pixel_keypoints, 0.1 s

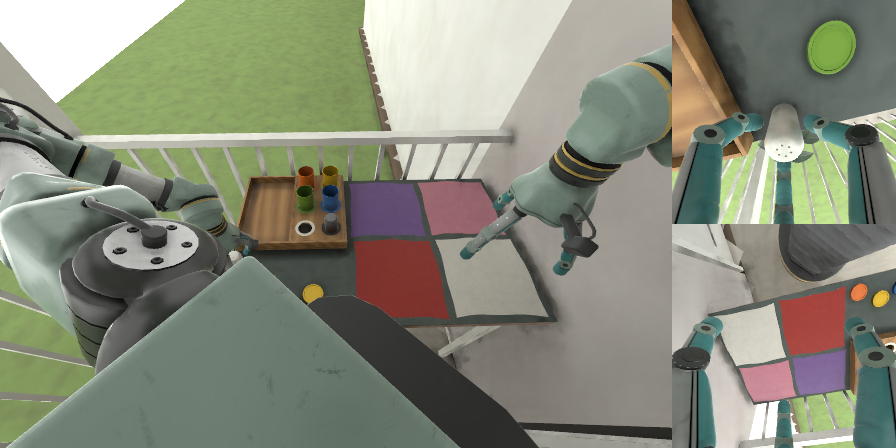R 294 26 432, 0 61 80, -75 -53 40, 142, tips 0 -82 147, 71 41 147, -71 41 147. L -287 100 723, 0 60 80, 26 77 -58, 53, tips 0 34 147, 30 -18 146, -29 -17 147. Base. Head 41 53. Camera 702, 0 -60 -80

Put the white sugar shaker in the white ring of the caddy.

R719446500722563501625485500 L384515500399565504399537496t500495500i496503500m505503500 B500500500 E499500
